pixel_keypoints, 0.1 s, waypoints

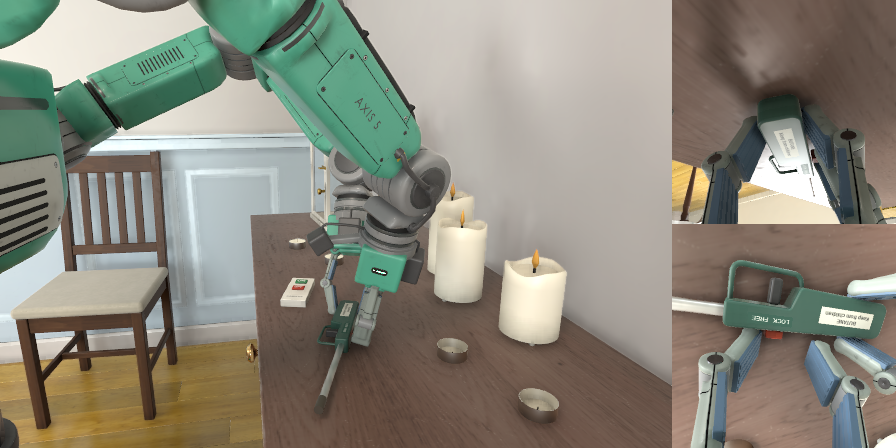R 38 133 597, -18 86 47, 22 -43 87, 37. L 18 123 660, -7 98 -18, 98 4 -17, 30. Camera 298, 0 -97 -25

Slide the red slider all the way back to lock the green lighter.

R547482446522624453529589451 L516503499538626496485620503
